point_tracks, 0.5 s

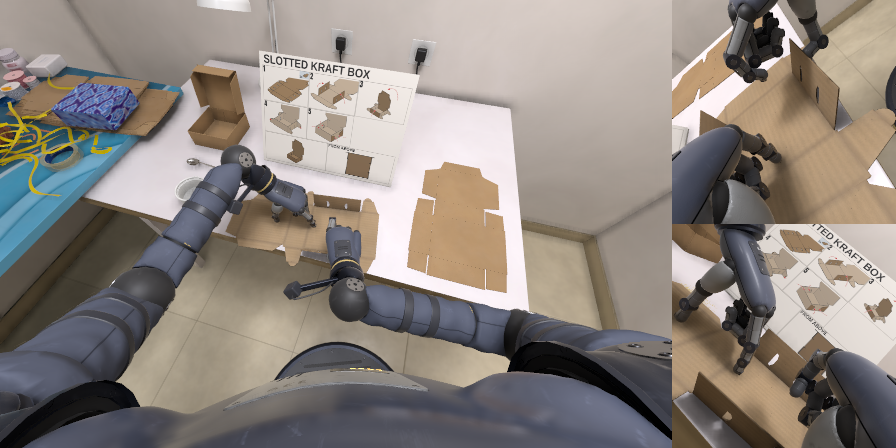R -4 53 660, -3 13 99, -6 -99 13, 31, tips 16 15 107, 16 79 107, 6 44 75, -10 40 66, -21 39 59. L -113 -7 729, 0 52 85, -99 -14 9, 61, tips 15 5 124, 15 -99 125, 6 -44 74, -10 -40 66, -21 -39 60. Base. Head -5 58. Camera 1345, 0 -53 -85
0: (335.0, 241.1, 0.542)
1: (334.2, 254.4, 0.657)
2: (332.9, 234.1, 0.664)
3: (0.016, 0.015, 0.107)
4: (0.016, 0.079, 0.107)
5: (0.006, 0.044, 0.075)
6: (-0.010, 0.040, 0.066)
7: (-0.021, 0.039, 0.059)
10: (287.4, 193.7, 0.627)
11: (279.8, 218.6, 0.732)
12: (308.5, 222.6, 0.725)
13: (0.015, 0.005, 0.124)
14: (0.015, -0.099, 0.125)
15: (0.006, -0.044, 0.074)
16: (-0.010, -0.040, 0.066)
17: (-0.021, -0.039, 0.060)
base: (0.000, 0.000, 0.000)
head: (-0.080, 1.018)

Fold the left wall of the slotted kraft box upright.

0: (338.0, 211.9, 0.583)
1: (336.7, 236.0, 0.690)
2: (331.0, 218.4, 0.703)
3: (0.016, 0.016, 0.106)
4: (0.015, 0.078, 0.107)
10: (287.8, 195.2, 0.632)
11: (282.7, 220.1, 0.737)
12: (305.8, 223.4, 0.732)
13: (0.015, 0.002, 0.125)
14: (0.015, -0.096, 0.125)
15: (0.006, -0.044, 0.075)
head: (-0.079, 1.018)
